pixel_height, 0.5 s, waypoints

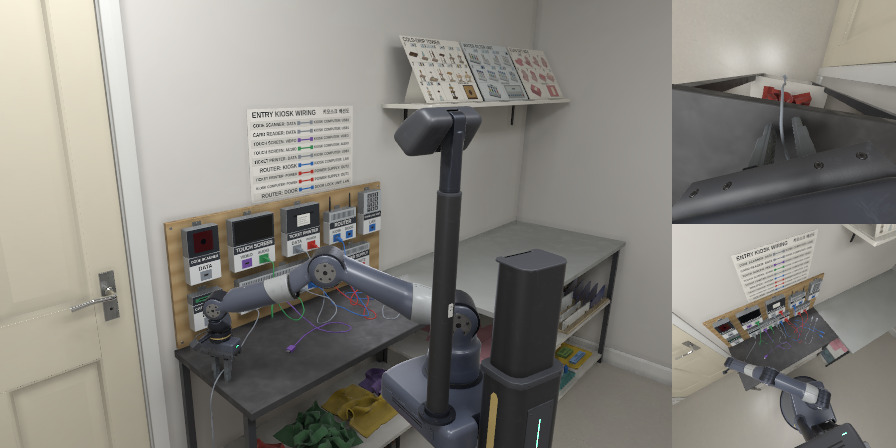R -337 807 1252, -1 100 -1, -94 0 34, 26. Base. Camera 820, 0 27 96, 100 0 0

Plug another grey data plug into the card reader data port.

R221374013500501500474 B500500500
